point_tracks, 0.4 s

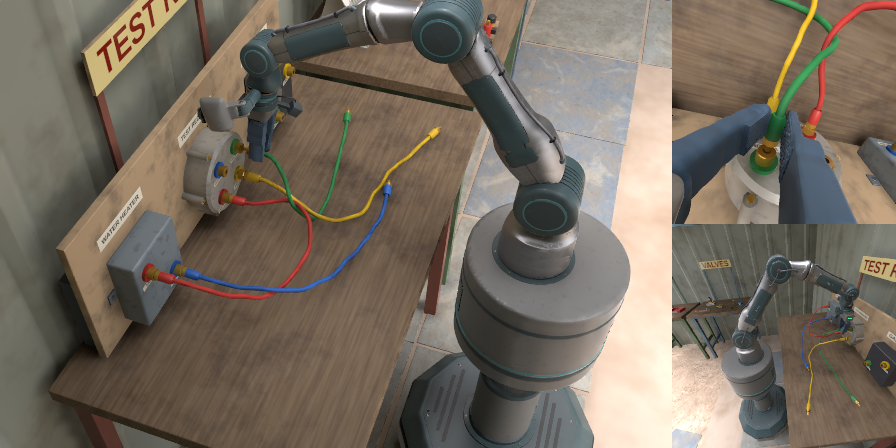R -171 -152 1642, -13 73 68, -33 61 -72, 16. Base. Camera 1259, 0 -69 -73
0: (259.6, 107.1, 1.561)
1: (259.6, 148.5, 1.655)
2: (252.8, 157.6, 1.629)
base: (0.000, 0.000, 0.000)

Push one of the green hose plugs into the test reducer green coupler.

0: (256.8, 106.2, 1.562)
1: (255.5, 149.6, 1.650)
2: (251.6, 154.7, 1.636)
